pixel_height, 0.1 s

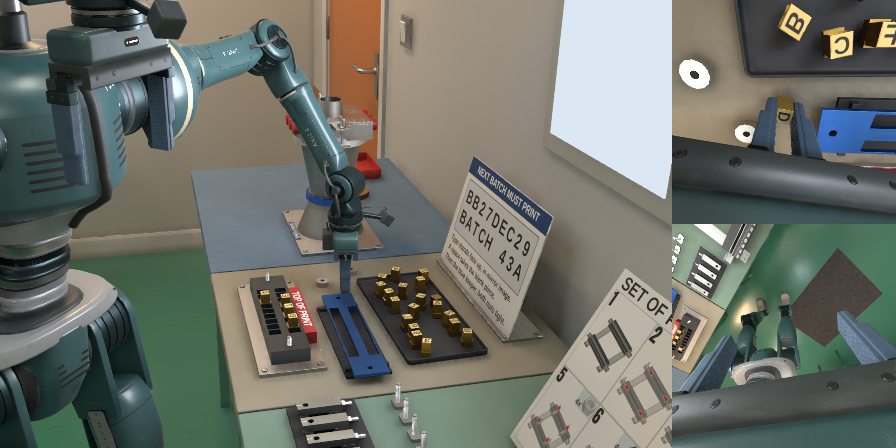R -202 229 736, 0 100 0, -46 0 -89, 110. L 22 724 1465, 1 100 0, 1 0 -100, 15. Base. Camera 749, 0 38 93, 100 0 0

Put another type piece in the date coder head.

L344281025500500500485 B500500500
